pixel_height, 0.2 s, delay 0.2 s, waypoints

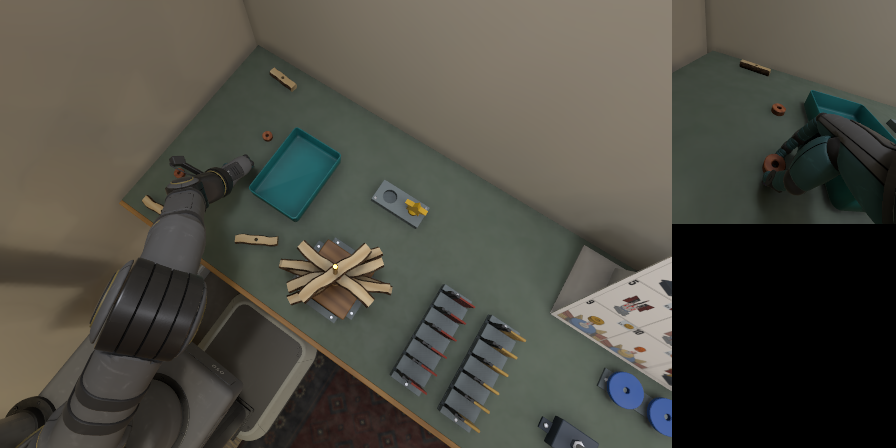R -239 716 316, -23 91 36, 84 0 54, 11, tips 13 21 105, 13 54 106, 6 36 59. Base. Camera 729, 0 97 23, 100 0 0

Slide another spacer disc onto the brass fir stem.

R237165063500499500489t500507499i501492498m500501499 B500501500
